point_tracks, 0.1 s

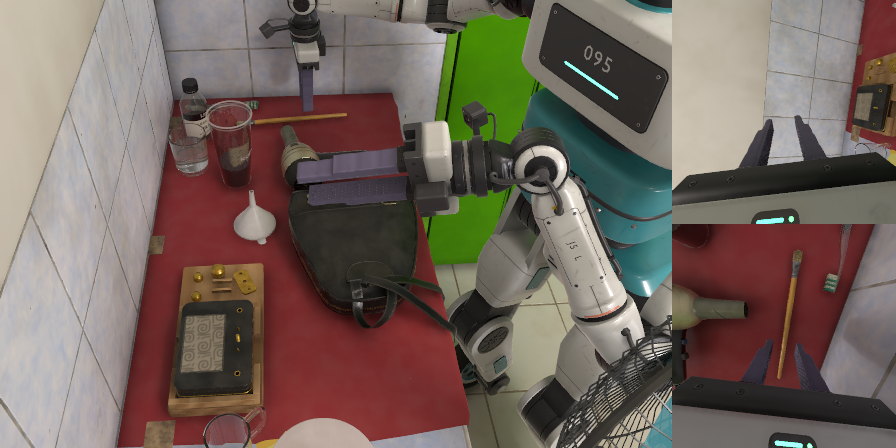R -70 -295 1577, -1 70 71, -16 -70 69, 41. L -27 -48 795, -97 9 23, 24 48 85, 40. Base. Camera 982, 1 -70 -72
0: (304.1, 54.0, 1.492)
1: (307.0, 106.2, 1.556)
2: (303.7, 91.5, 1.598)
10: (412.7, 172.4, 0.768)
11: (319.3, 195.6, 0.821)
12: (305.7, 169.1, 0.770)
base: (0.000, 0.000, 0.000)

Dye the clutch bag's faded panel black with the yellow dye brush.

0: (303.6, 65.9, 1.513)
1: (306.5, 115.4, 1.581)
2: (303.6, 103.2, 1.616)
10: (412.8, 172.4, 0.768)
11: (319.3, 195.5, 0.820)
12: (305.8, 169.0, 0.770)
